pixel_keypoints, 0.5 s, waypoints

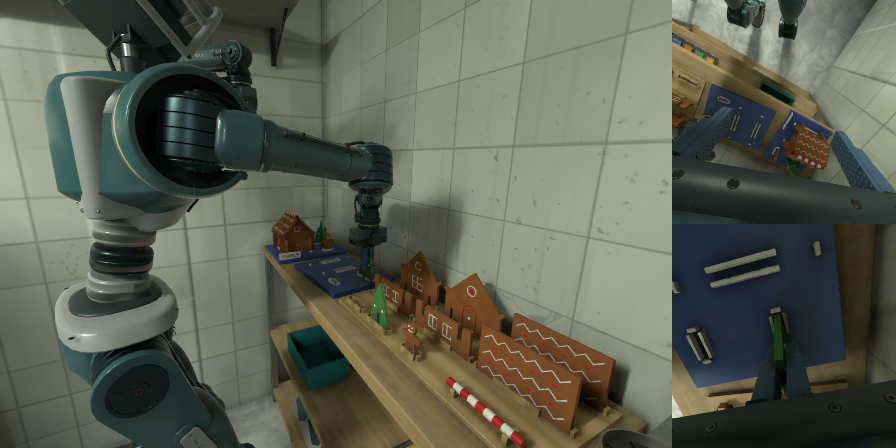R 95 128 933, -2 97 24, 86 -10 50, 7. L -267 -254 861, 0 98 22, -68 -16 72, 110. Base. Camera 385, 0 -98 -22

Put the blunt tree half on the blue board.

R529506506527563505531562500 L403299500 B500500500
